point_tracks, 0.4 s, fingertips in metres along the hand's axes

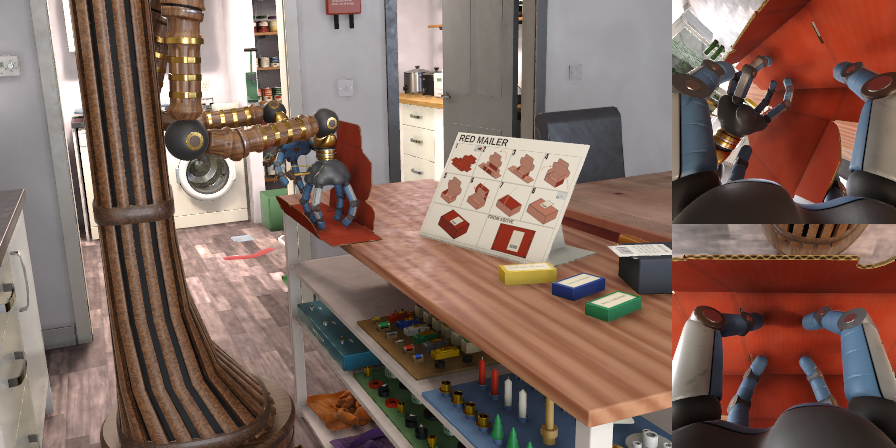R -18 -13 2095, 5 97 24, 43 -24 87, 82, tips 0 -51 178, 49 -1 177, 0 50 177, -51 -1 178. L -71 -154 2214, 47 74 -48, -23 63 74, 174, tips 0 97 179, 97 0 179, 0 -97 179, -96 1 179. Base. Camera 512, -5 -97 -24
0: (326.6, 178.1, 2.067)
1: (320.9, 222.8, 2.051)
2: (336.4, 214.7, 2.140)
3 thumb: (0.000, -0.051, 0.178)
4 index: (0.049, -0.001, 0.177)
5 middle: (0.000, 0.050, 0.177)
6 ring: (-0.051, -0.001, 0.178)
10: (294.7, 146.1, 2.272)
11: (305.4, 193.8, 2.286)
12: (318.7, 150.7, 2.142)
13 thumb: (0.000, 0.097, 0.179)
14 index: (0.097, 0.000, 0.179)
15 middle: (0.000, -0.097, 0.179)
16 ring: (-0.096, 0.001, 0.179)
base: (0.000, 0.000, 0.000)

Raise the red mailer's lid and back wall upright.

0: (326.2, 180.4, 2.068)
1: (320.0, 225.3, 2.049)
2: (336.3, 216.7, 2.144)
3 thumb: (0.000, -0.054, 0.179)
4 index: (0.053, 0.000, 0.179)
5 middle: (0.000, 0.054, 0.178)
6 ring: (-0.053, 0.000, 0.179)
10: (284.4, 154.5, 2.273)
11: (301.3, 200.1, 2.296)
12: (301.2, 162.2, 2.135)
14 index: (0.098, 0.000, 0.179)
16 ring: (-0.089, -0.001, 0.181)
